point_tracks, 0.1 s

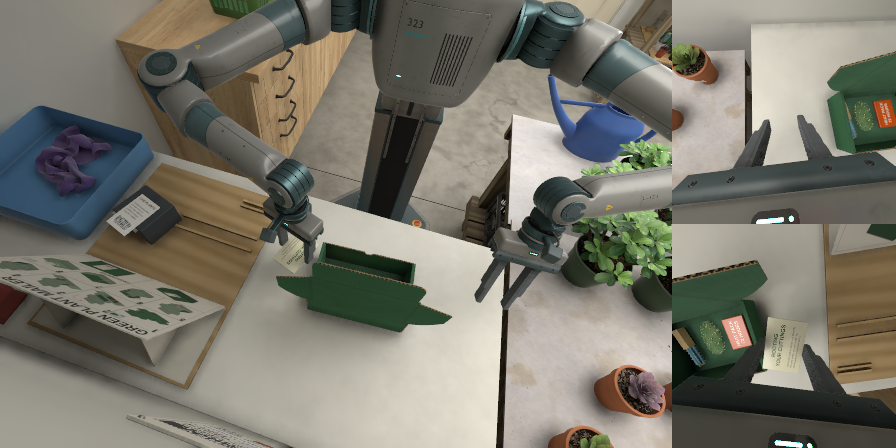R -99 62 836, -6 52 85, -81 -52 27, 69. L 349 166 751, -22 80 55, -96 -27 0, 50. Base. Camera 875, 5 -53 -85
0: (292.7, 222.4, 0.734)
1: (309.4, 257.8, 0.824)
2: (281.4, 238.2, 0.849)
10: (520.2, 257.4, 0.685)
11: (476.8, 293.7, 0.751)
12: (507.1, 302.0, 0.751)
base: (0.000, 0.000, 0.000)

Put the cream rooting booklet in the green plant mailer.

0: (320.1, 236.3, 0.724)
1: (335.5, 267.6, 0.818)
2: (303.5, 253.8, 0.833)
10: (520.2, 257.3, 0.685)
11: (476.8, 293.5, 0.751)
12: (507.1, 301.9, 0.751)
